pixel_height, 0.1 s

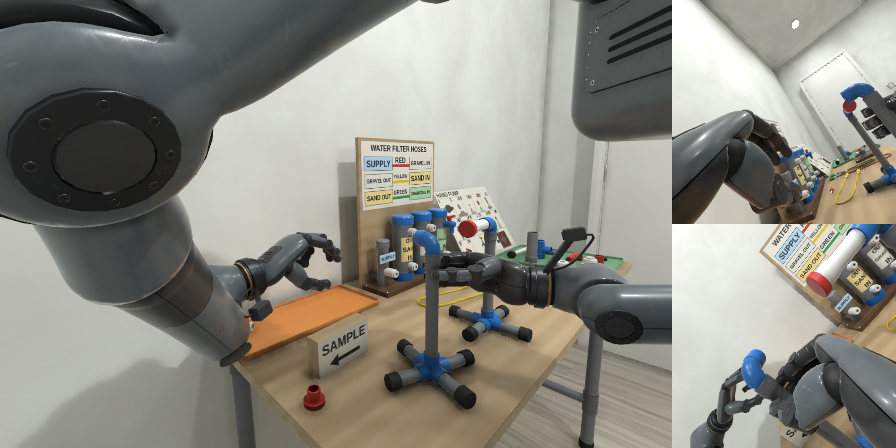R 157 165 500, -99 0 -16, -16 0 99, 14, tips 17 31 123, 25 61 124, 6 61 124, -14 61 121. L -22 173 557, 65 53 55, -31 84 -44, 33, tips 17 -22 124, 26 -71 125, 6 -72 124, -13 -40 66. Camera 351, -1 16 99, 100 4 0

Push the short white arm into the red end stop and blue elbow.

R435272183499500499486t506543477i498474488m500485493r501493498 L306276158481484515501t500500500i500500500r500499499
